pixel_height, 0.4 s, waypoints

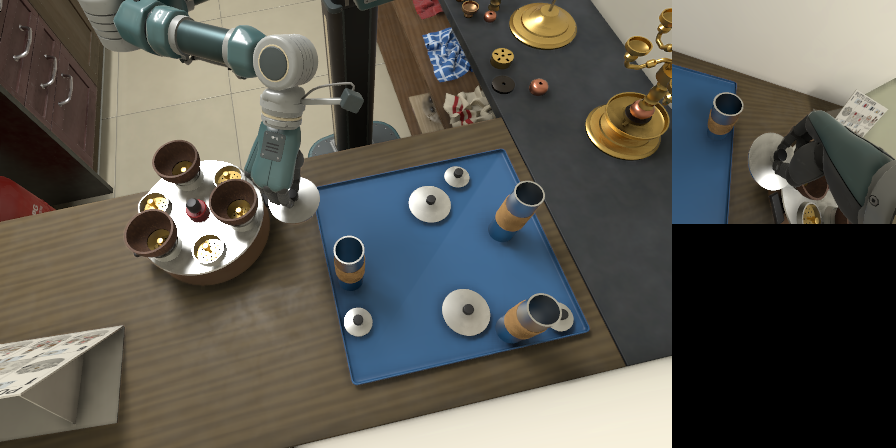R -108 602 339, 1 100 0, -33 1 -94, 6, tips 14 29 124, 17 57 126, 7 44 65, -10 41 57, -21 40 53. Base. Camera 811, -5 90 43, 100 5 0

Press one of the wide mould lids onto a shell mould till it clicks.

R217197248500513500494t505529489i505472486m500500498r499501499l500500500 B500500500
